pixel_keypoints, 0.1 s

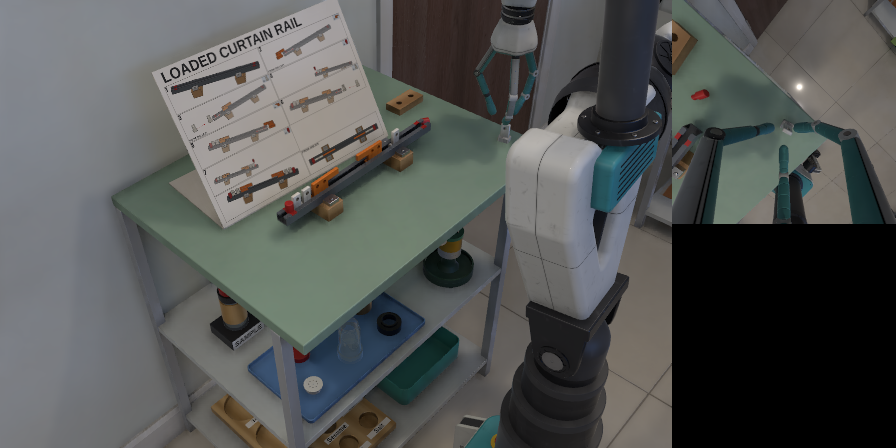R 340 -225 1445, 4 75 66, 85 33 -42, 34, tips 0 -23 199, 20 12 200, -21 11 200. Camera 864, -4 -75 -66

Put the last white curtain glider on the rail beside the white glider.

R672268511656343508675351512t500503499i495497499m506498499
